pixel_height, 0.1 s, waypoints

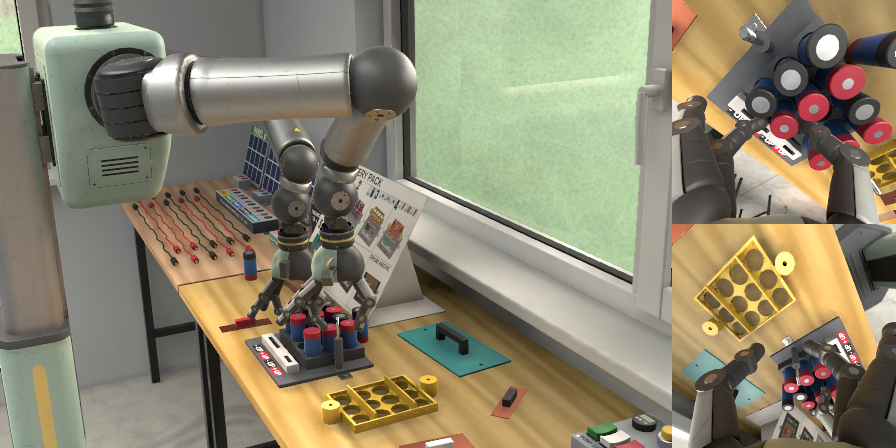R -18 614 1397, 0 100 0, -99 0 14, 45, tips 0 -32 145, 23 103 129, 0 31 147, -23 102 129. L -105 677 1578, 0 100 0, 92 0 -38, 38, tips 0 29 145, 23 -89 139, 0 -27 147, -23 -92 138. Base. Camera 754, -1 29 96, 100 4 0

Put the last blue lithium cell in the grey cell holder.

R339321141500501500501t500499500i500499501m500500500r500500500 L296308093t500500500i500488491m500500500r500492494 B500500500
